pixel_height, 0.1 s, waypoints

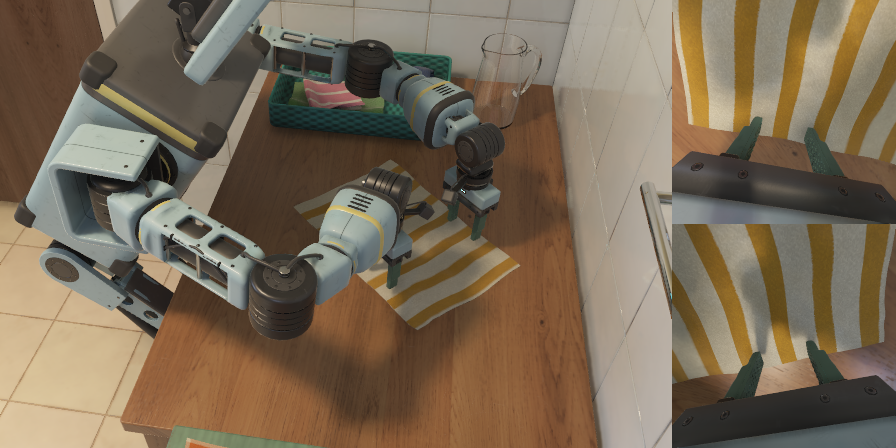R 89 994 891, -1 100 0, 58 1 -82, 60. L 270 993 1021, -1 100 0, -58 0 81, 60. Base. Camera 1021, 0 70 72, 100 0 0

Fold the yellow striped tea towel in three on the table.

R379277007500500500500 L462230008 B500500500
